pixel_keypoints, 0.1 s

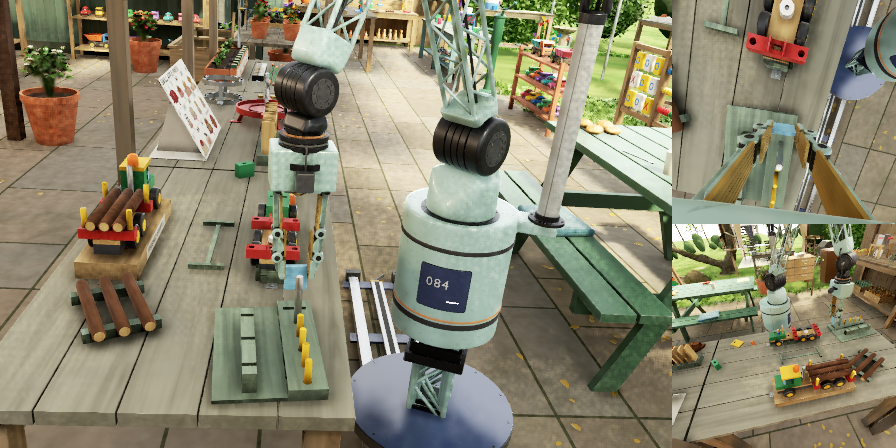R -76 78 1196, -8 92 39, 98 1 17, 42. Base. Camera 667, 7 -91 -40

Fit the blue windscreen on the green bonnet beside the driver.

R461437517445522518472522516 B500500500
